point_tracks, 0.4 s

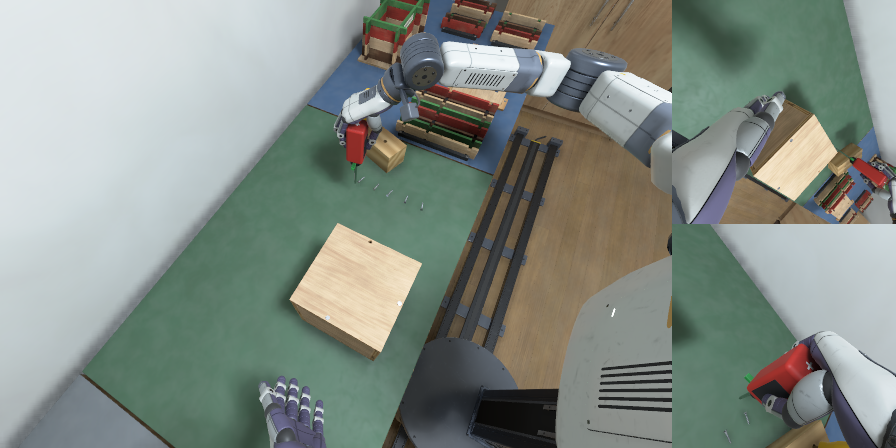R 51 -192 738, 1 48 88, -100 -7 5, 35, tips 22 23 124, 21 75 126, 4 71 125, -12 65 122, -27 68 109. L -34 200 450, 31 -76 57, 38 -44 -81, 30, tips 55 -104 75, 27 -144 97, 4 -154 102, -18 -145 97, -40 -123 85. Base. Camera 773, -3 -47 -88
0: (359.7, 98.4, 0.633)
1: (368.6, 141.5, 0.737)
2: (345.2, 140.2, 0.740)
3: (0.022, 0.023, 0.124)
4: (0.021, 0.075, 0.126)
5: (0.004, 0.071, 0.125)
6: (-0.012, 0.065, 0.122)
7: (-0.027, 0.068, 0.109)
10: (275.5, 464.1, 0.382)
11: (316.8, 362.0, 0.430)
12: (305.5, 364.9, 0.470)
13: (0.055, -0.104, 0.075)
14: (0.027, -0.144, 0.097)
15: (0.004, -0.154, 0.102)
16: (-0.018, -0.145, 0.097)
17: (-0.040, -0.123, 0.085)
base: (0.000, 0.000, 0.000)

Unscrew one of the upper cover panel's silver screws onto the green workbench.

0: (359.2, 96.7, 0.625)
1: (365.1, 140.3, 0.729)
2: (347.8, 139.3, 0.732)
3: (0.023, 0.061, 0.108)
4: (0.020, 0.048, 0.118)
5: (0.004, 0.058, 0.120)
10: (275.5, 464.6, 0.382)
11: (317.0, 362.4, 0.429)
12: (305.5, 365.3, 0.470)
13: (0.056, -0.104, 0.075)
15: (0.004, -0.153, 0.102)
16: (-0.018, -0.145, 0.098)
17: (-0.040, -0.124, 0.084)
